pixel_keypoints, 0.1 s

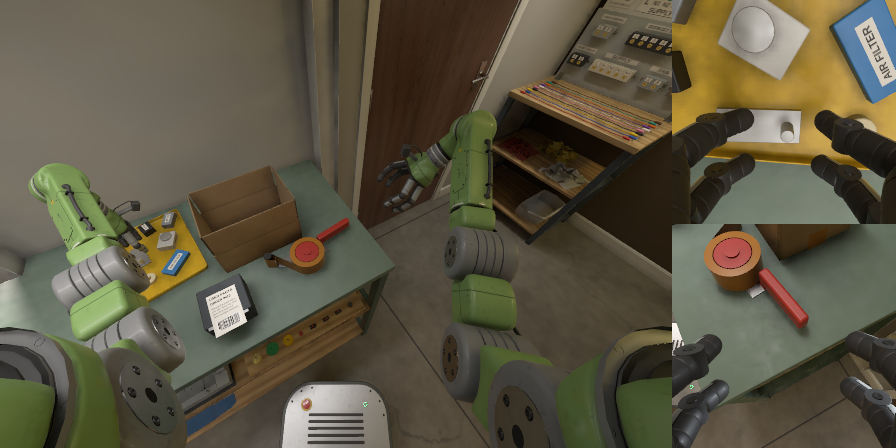R 152 -90 712, -64 49 59, -5 -79 61, 85, tips 19 -50 147, 18 50 146, -18 50 146, -18 -50 146. L -610 68 743, 0 61 79, 68 57 -45, 41, tips 18 28 147, 18 -29 147, -18 -29 147, -18 29 147. Base. Head 0 52. Camera 1568, 0 -61 -79

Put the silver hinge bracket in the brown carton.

R586414501554474497547432504t500500500i500500500m500500500r500500500 L279506540308548539303533532t500494500i500505500m500505500r500495500 B500500500 E499500
